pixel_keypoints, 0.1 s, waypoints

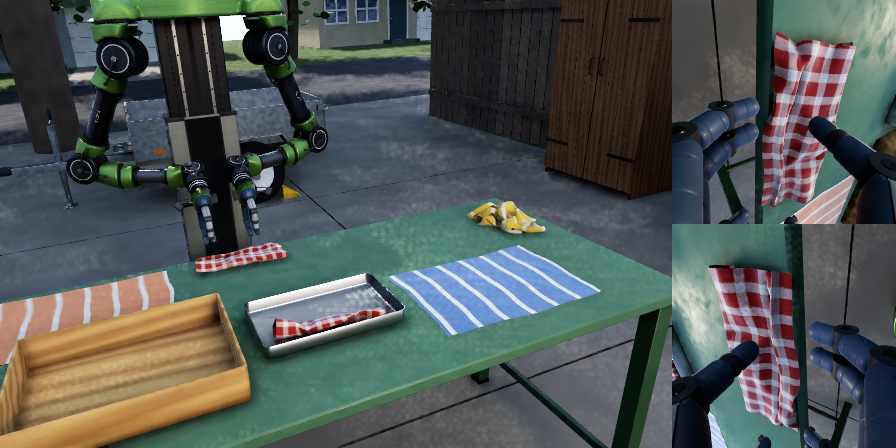R -386 40 1551, 25 95 -16, -29 24 93, 40, tips 0 -29 145, 12 28 147, -12 28 146. L -255 14 1589, 25 95 -16, 28 -24 -93, 40, tips 0 29 146, 12 -28 147, -12 -28 147. Base. Camera 673, -5 -92 -39

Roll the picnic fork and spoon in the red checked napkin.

R366459477375516485374517492t500497500i500503500m500503500 L411448478421502485417504492t500503500i500497500m500497500 B500500500
